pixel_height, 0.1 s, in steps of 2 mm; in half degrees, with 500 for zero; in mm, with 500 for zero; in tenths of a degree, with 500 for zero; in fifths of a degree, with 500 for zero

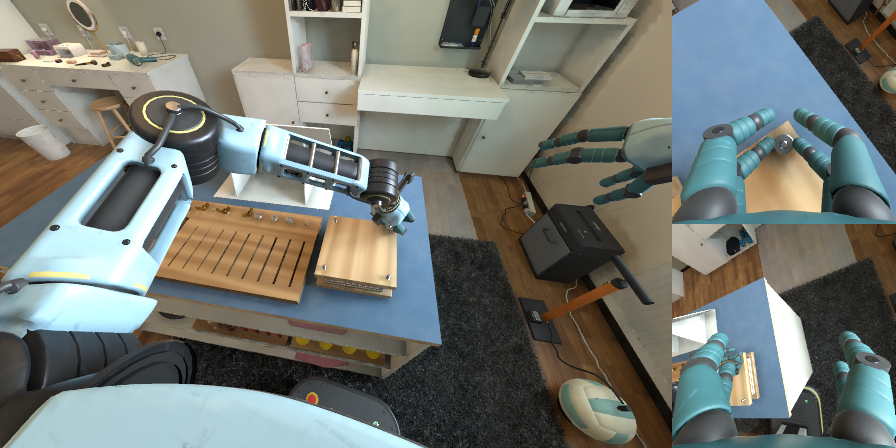R 416 239 319, -11 82 57, 87 35 -33, 112, tips 19 -66 131, 19 66 131, -19 66 131, -19 -66 131. L 155 453 397, 35 87 36, 71 0 -70, 19, tips 18 18 131, 19 -17 131, -19 -18 131, -19 18 131. Base. Head 17 50. Camera 1331, 0 76 65, 100 0 0

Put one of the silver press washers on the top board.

R575171546t500501501i500500500m500500500r500500500 L393219438500500500510t500505500i500495500m500498499r500502499 B500500500
